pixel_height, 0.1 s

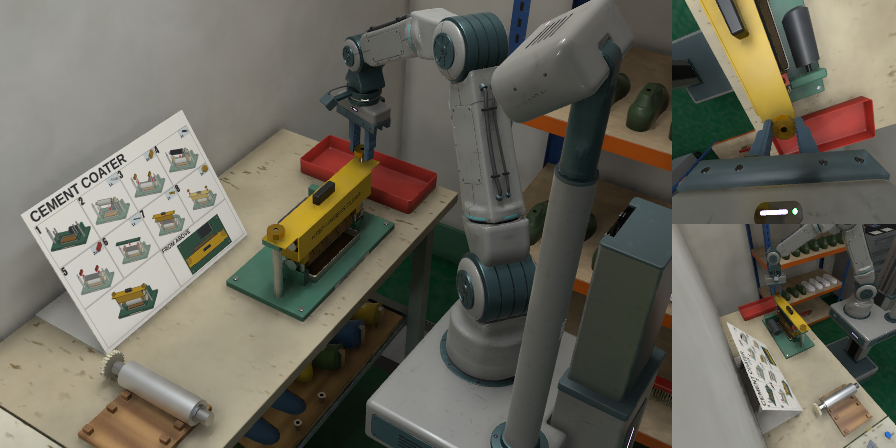R 59 1015 1528, -1 100 0, -66 -1 75, 31. Base. Camera 1208, 0 62 78, 100 -1 0

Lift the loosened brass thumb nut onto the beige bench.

R362144204500500500492 B500500500
